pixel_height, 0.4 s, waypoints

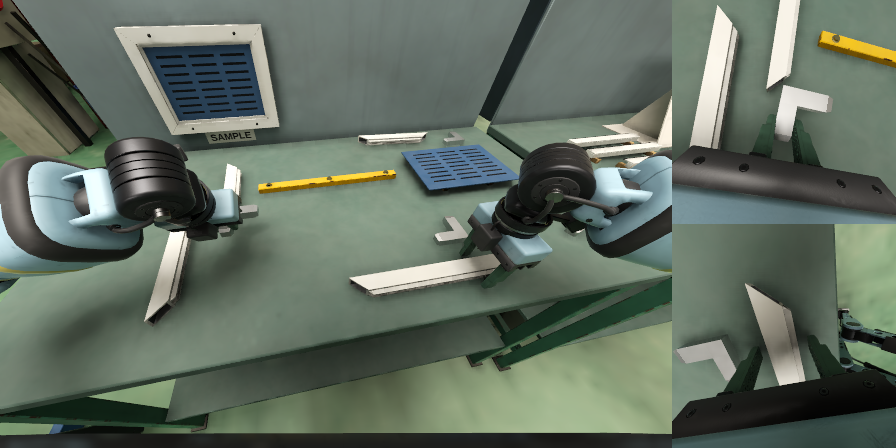R 279 379 241, -1 100 0, 18 0 -98, 64. L -223 330 305, -10 87 49, 98 1 18, 23. Base. Head 0 47. Camera 402, 0 73 68, 100 0 0

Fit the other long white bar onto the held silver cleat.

R489250071500500500500 L224224072500500500490 B500500500
